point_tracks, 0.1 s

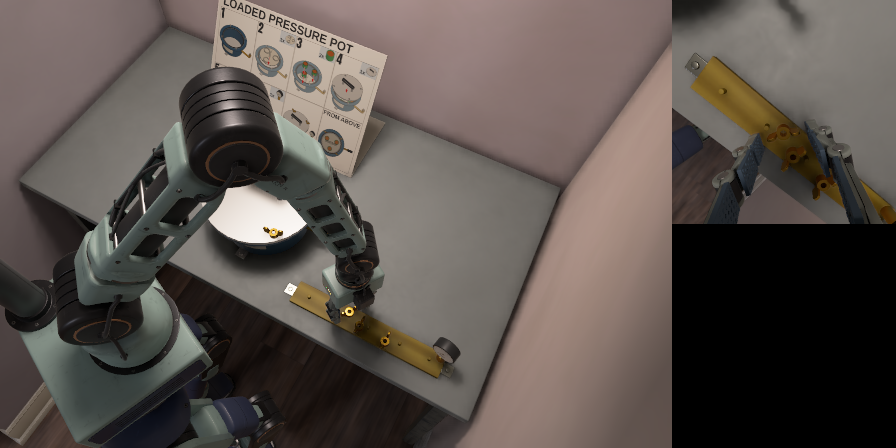R 29 168 1072, -1 47 88, 88 -41 23, 55. Camera 1072, 0 -48 -88
0: (351.3, 284.5, 0.966)
1: (332.8, 314.9, 1.064)
2: (365.5, 298.1, 1.081)

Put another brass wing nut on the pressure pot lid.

0: (351.0, 286.3, 0.974)
1: (332.7, 316.3, 1.072)
2: (365.3, 299.7, 1.089)
